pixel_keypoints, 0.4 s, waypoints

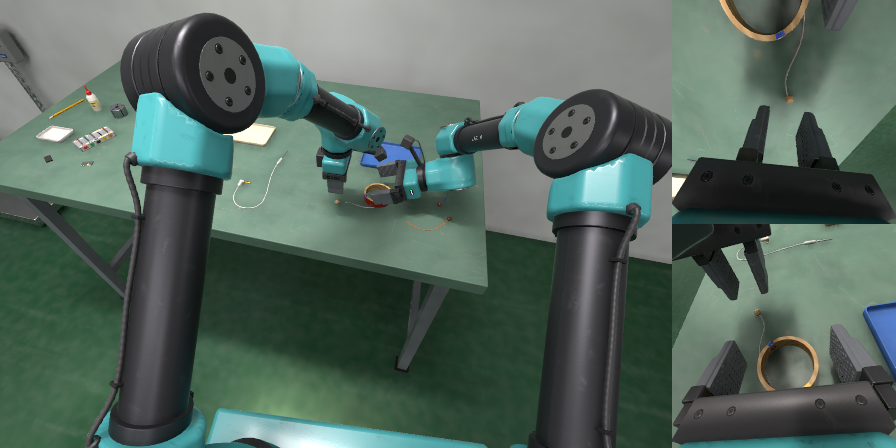R 115 -105 863, -90 9 43, 23 -75 62, 94. L 4 -104 840, 0 64 77, -21 75 -62, 33. Camera 1497, 0 -64 -77

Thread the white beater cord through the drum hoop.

R588436525541471520544428519 L501379500
